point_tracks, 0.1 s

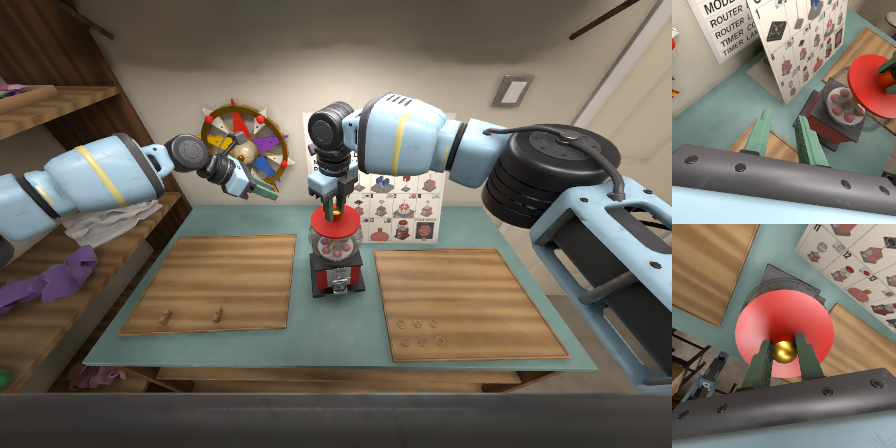R -3 -28 553, 1 71 70, 69 -51 51, 29. L -178 -88 611, 61 26 75, 50 61 -62, 30. Base. Head 0 44. Camera 627, 0 -72 -70
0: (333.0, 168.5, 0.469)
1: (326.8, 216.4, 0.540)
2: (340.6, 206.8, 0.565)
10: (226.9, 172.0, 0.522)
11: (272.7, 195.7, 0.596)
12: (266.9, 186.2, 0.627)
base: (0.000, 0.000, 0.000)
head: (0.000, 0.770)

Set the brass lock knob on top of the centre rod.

0: (332.8, 170.1, 0.470)
1: (330.0, 213.6, 0.552)
2: (337.6, 211.7, 0.556)
10: (226.8, 171.8, 0.521)
11: (272.7, 195.5, 0.595)
12: (266.9, 186.0, 0.626)
